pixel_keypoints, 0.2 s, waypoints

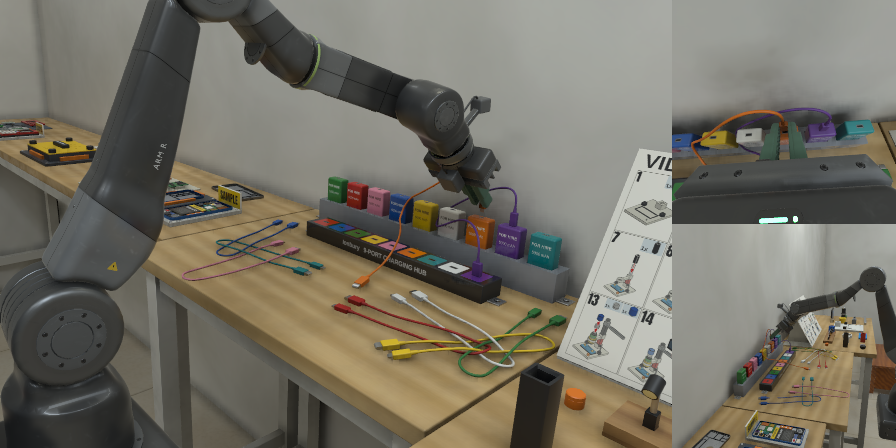R 250 -45 1016, 49 55 67, 68 24 -69, 11. Base. Camera 385, 4 -95 -29

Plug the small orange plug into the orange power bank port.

R618396500638459497647463504 B500500500
